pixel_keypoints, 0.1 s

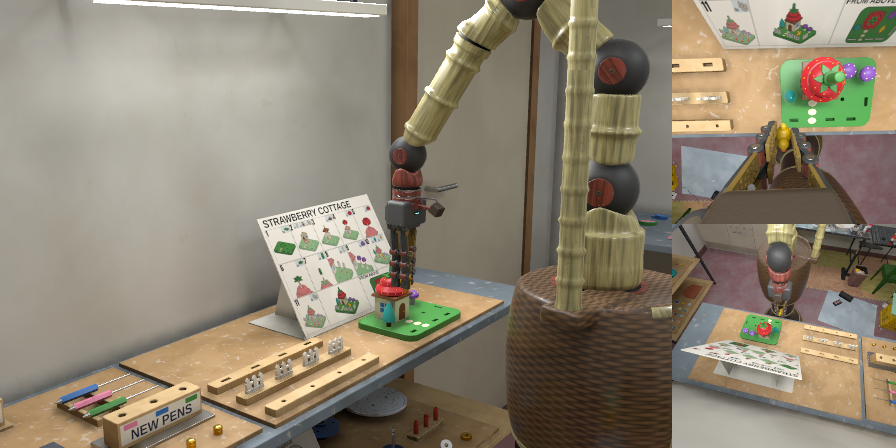R 155 120 1717, 0 98 21, 62 -16 77, 21. Base. Camera 645, -1 -98 -21

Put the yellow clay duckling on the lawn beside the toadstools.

R579486524573565526581560523
